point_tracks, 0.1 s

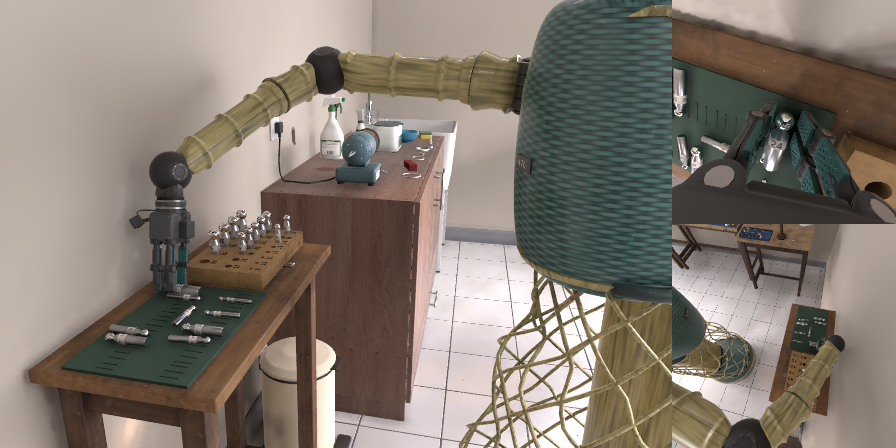R -352 121 1164, -2 100 6, 25 -6 97, 31. Camera 510, 0 -95 -31
0: (169.6, 223.7, 1.156)
1: (162.7, 282.0, 1.139)
2: (175.7, 278.2, 1.189)

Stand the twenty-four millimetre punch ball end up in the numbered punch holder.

0: (169.9, 224.9, 1.157)
1: (162.9, 283.2, 1.140)
2: (175.9, 279.4, 1.189)
